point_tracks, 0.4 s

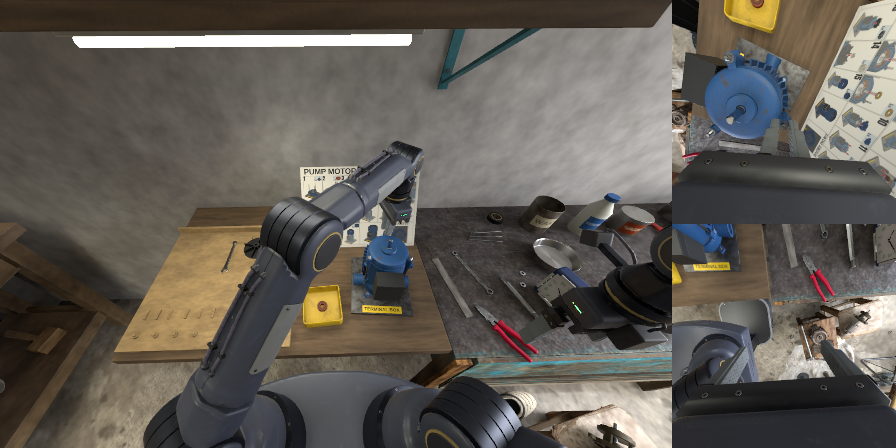R 373 181 384, 0 69 73, 100 -2 2, 104. L 148 12 677, 0 69 73, -28 -70 66, 14. Base. Camera 1575, 0 -69 -73
0: (627.6, 300.8, 0.296)
1: (524.3, 334.5, 0.382)
2: (598.2, 331.9, 0.385)
10: (393.5, 195.2, 0.590)
11: (383.4, 223.1, 0.688)
12: (388.4, 231.4, 0.666)
base: (0.000, 0.000, 0.000)

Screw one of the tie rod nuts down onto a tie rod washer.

0: (627.5, 300.8, 0.297)
1: (524.2, 334.4, 0.383)
2: (598.1, 331.9, 0.385)
10: (393.9, 195.0, 0.590)
11: (384.9, 224.6, 0.684)
12: (387.6, 229.5, 0.670)
